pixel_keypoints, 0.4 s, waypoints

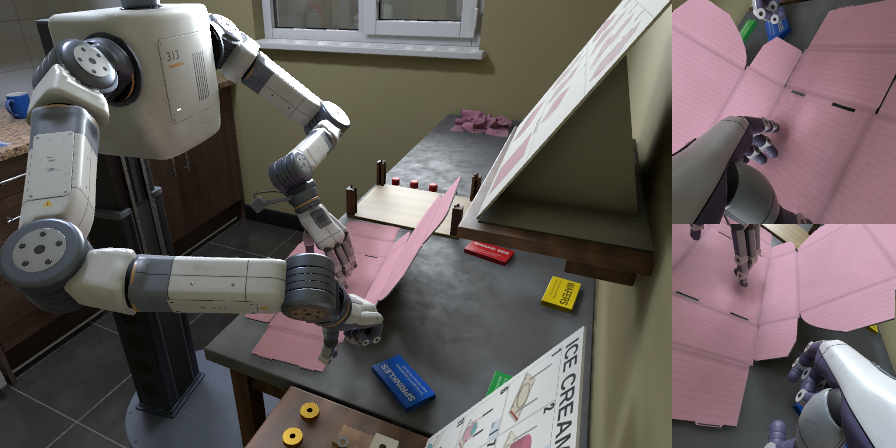R 14 206 794, -2 87 50, 63 -37 68, 28, tips 16 17 106, 16 77 108, 6 43 74, -10 40 66, -21 39 60. L -25 98 1044, 6 82 57, -67 -39 64, 91, tips 15 0 125, 23 -119 118, 4 -92 126, -13 -91 123, -28 -95 107. Base. Camera 602, -2 -88 -47

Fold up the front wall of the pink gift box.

R462581553456675553481657541t499500500i500500500m500500500r499500500l500499500 L490489500485537508507580489t500508499i498517507m500490499r500488498l500494497 B500500500
